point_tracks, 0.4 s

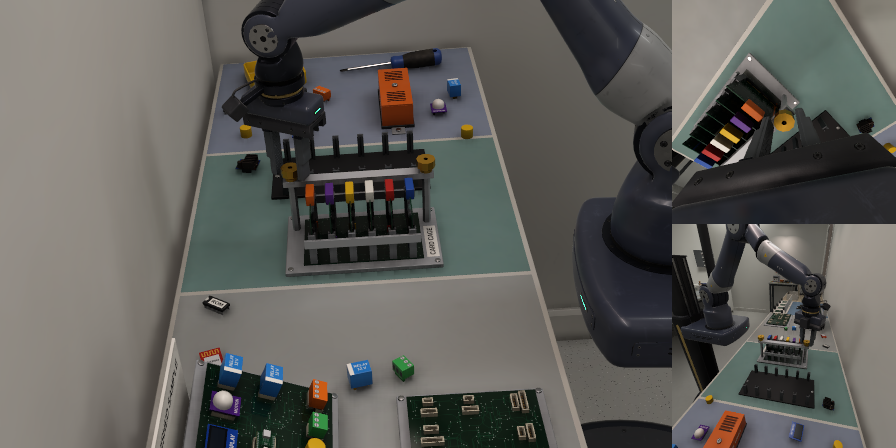R -68 -83 1393, 7 81 59, -88 -22 42, 34. Base. Camera 865, -7 -81 -59
0: (280.4, 94.3, 1.323)
1: (305.1, 170.2, 1.382)
2: (273.4, 163.0, 1.405)
base: (0.000, 0.000, 0.000)

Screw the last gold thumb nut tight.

0: (280.4, 94.2, 1.323)
1: (302.1, 169.5, 1.384)
2: (276.3, 163.5, 1.402)
